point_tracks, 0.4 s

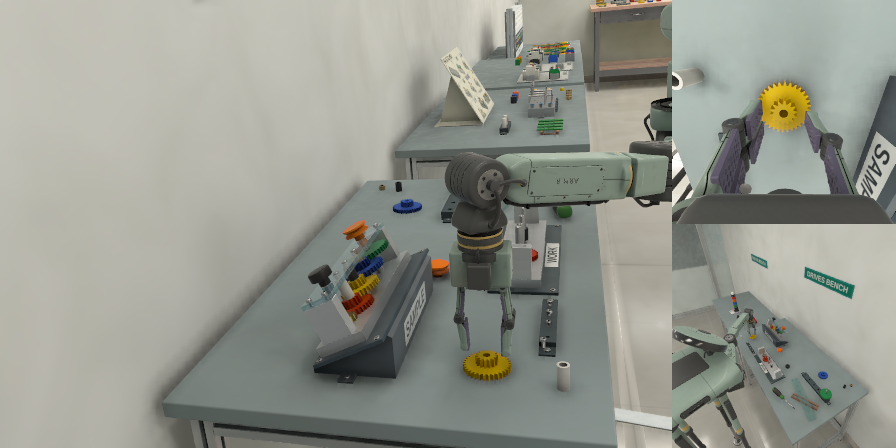R 222 170 1036, 12 94 32, -95 1 30, 47. Base. Camera 568, -11 -94 -32
0: (480.4, 262.7, 0.998)
1: (507.4, 337.9, 1.026)
2: (461.7, 336.3, 1.046)
base: (0.000, 0.000, 0.000)

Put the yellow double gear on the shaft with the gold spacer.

0: (481.4, 276.4, 1.005)
1: (508.2, 349.1, 1.037)
2: (462.6, 350.4, 1.049)
